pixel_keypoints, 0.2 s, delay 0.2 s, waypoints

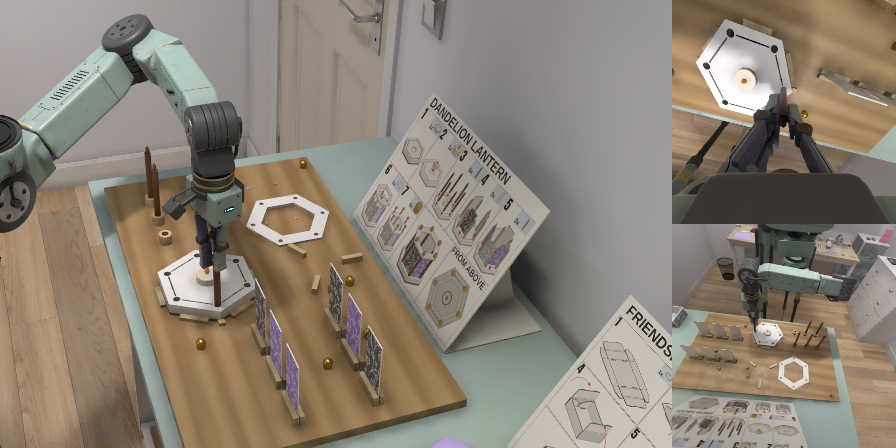R -195 56 1475, -5 81 58, 62 48 -62, 9. Base. Camera 1054, 5 -81 -58

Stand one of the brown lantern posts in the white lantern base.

R378462502377548501384559503 B500500500
